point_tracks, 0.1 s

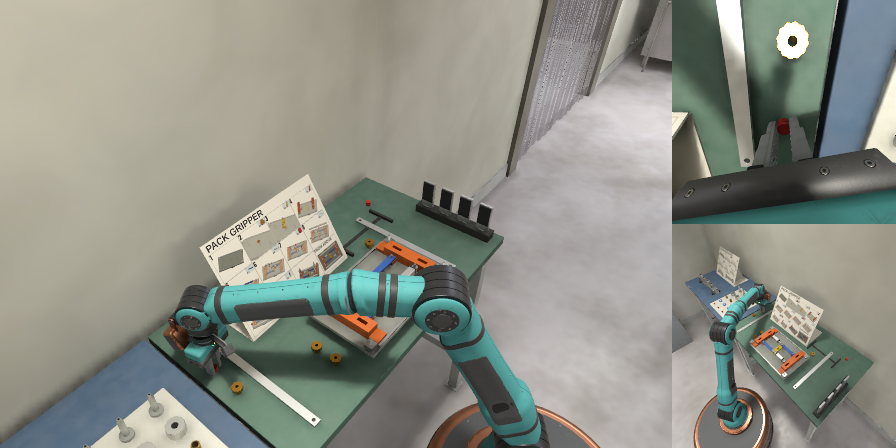R -314 365 1322, 2 77 63, -42 58 -70, 16. Base. Camera 1130, -2 -77 -63
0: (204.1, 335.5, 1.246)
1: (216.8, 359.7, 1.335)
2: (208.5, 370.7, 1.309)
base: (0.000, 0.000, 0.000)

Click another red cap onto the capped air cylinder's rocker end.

0: (203.5, 333.2, 1.241)
1: (215.3, 359.0, 1.327)
2: (209.0, 367.3, 1.308)
